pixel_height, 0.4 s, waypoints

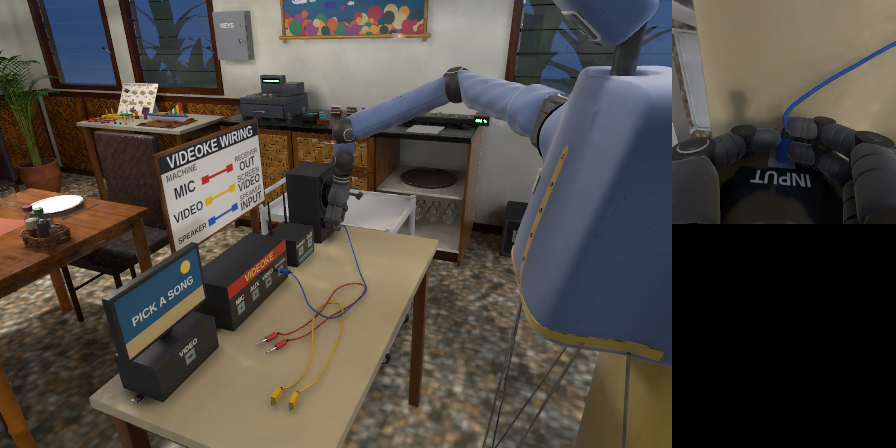R -19 703 1518, -12 99 4, -35 0 -94, 6, tips 0 -15 158, 15 12 159, -15 14 160. Base. Camera 747, -1 42 91, 100 3 0

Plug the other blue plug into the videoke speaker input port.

R335225044500500500494t500510494i500493496m500489494 B500500500
